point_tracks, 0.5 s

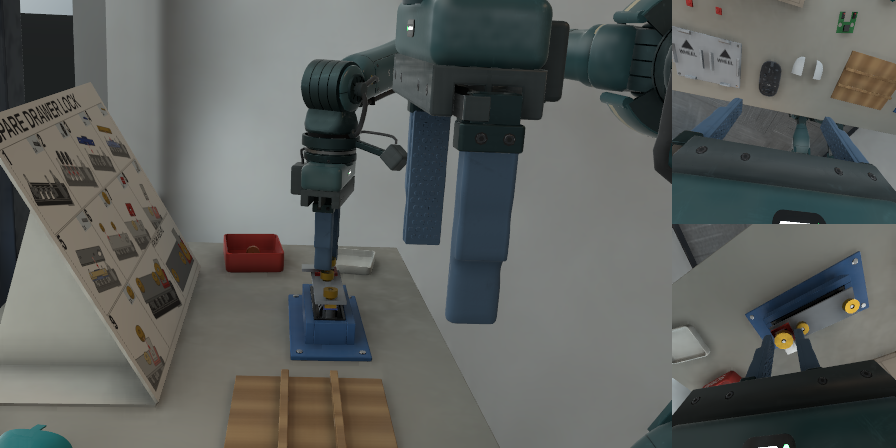R -12 39 980, -4 97 24, -18 23 -96, 30. L 53 14 387, -5 97 25, -7 -25 97, 110. Base. Camera 360, 5 -97 -25
0: (329.1, 159.4, 0.951)
1: (329.0, 249.1, 1.004)
2: (321.4, 259.9, 0.956)
10: (464.8, -0.7, 0.357)
11: (420.3, 219.4, 0.450)
12: (474.2, 297.1, 0.324)
base: (0.000, 0.000, 0.000)

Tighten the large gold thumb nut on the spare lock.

0: (329.2, 159.2, 0.951)
1: (309.9, 250.3, 0.994)
2: (341.0, 258.5, 0.965)
10: (464.6, -1.5, 0.357)
11: (420.2, 218.8, 0.450)
12: (474.1, 296.4, 0.324)
